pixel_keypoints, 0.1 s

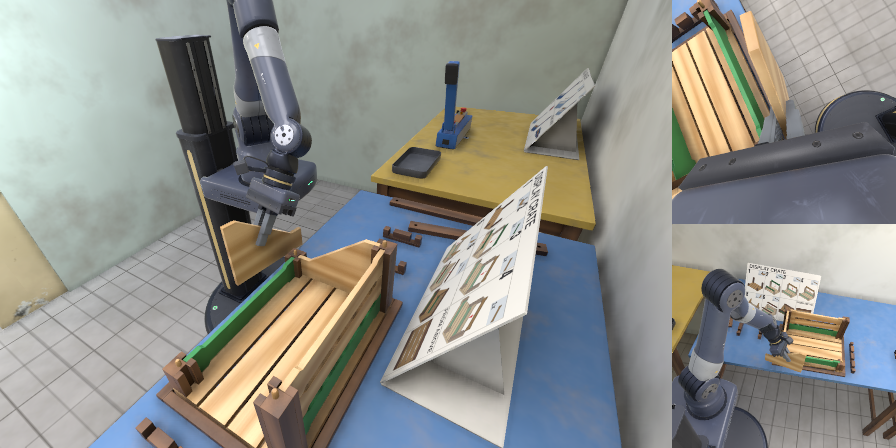R -167 32 700, -34 93 13, -75 -35 56, 9. Base. Camera 1293, -3 -83 -56

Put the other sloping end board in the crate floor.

R439418498419494516415489513
